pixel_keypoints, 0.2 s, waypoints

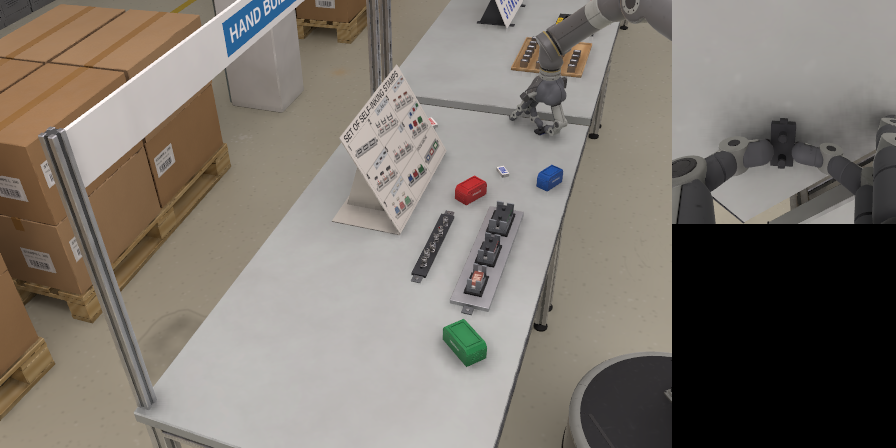R 631 -290 2219, 7 79 61, -46 -52 72, 17, tips 0 -23 158, 30 109 170, 0 18 159, -30 111 168. Base. Camera 2028, -7 -79 -60

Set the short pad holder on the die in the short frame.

R709298496708354498703350493t500505498i500500500m500494497r500492505 B500500500
